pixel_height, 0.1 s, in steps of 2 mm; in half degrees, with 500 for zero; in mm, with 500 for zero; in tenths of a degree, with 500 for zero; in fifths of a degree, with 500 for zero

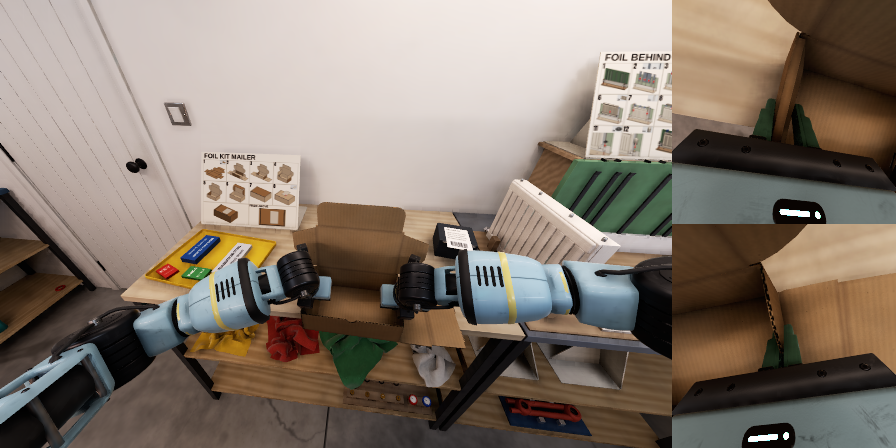R 167 533 374, 4 91 42, 99 0 -10, 3. L -61 516 394, 6 89 44, 99 -2 -10, 24. Base. Head 5 35. Camera 1401, 0 57 82, 100 0 0

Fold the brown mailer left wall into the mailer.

R395308429500499501497 L310295441501499501490 B500500500
